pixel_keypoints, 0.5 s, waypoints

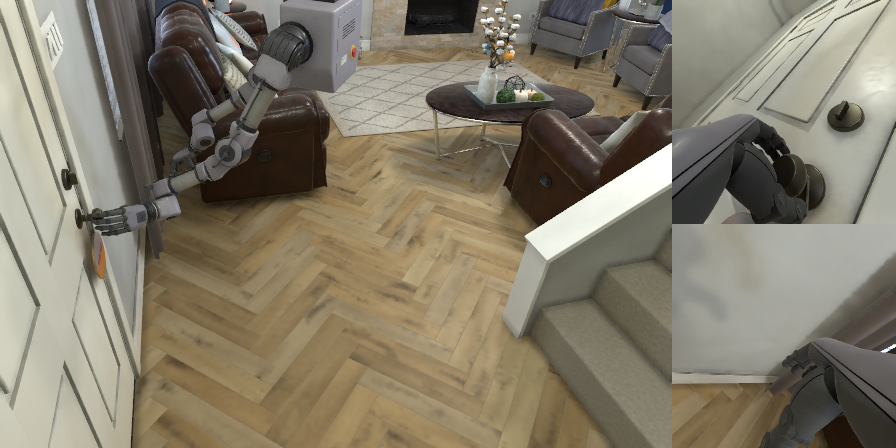R -624 -201 2072, -4 80 59, -94 -23 25, 96, tips 15 -12 123, 26 105 124, 5 106 125, -16 106 122, -40 102 103. L -731 -24 1549, -96 13 -23, -25 -18 95, 56, tips 15 -9 125, 23 -80 125, 5 -81 126, -14 -82 122, -35 -80 109. Base. Camera 1820, 4 -80 -59

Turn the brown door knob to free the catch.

R345388500 L305480500266484497263490504t500492500i500502500m500504499r500510500l502511500 B500500500
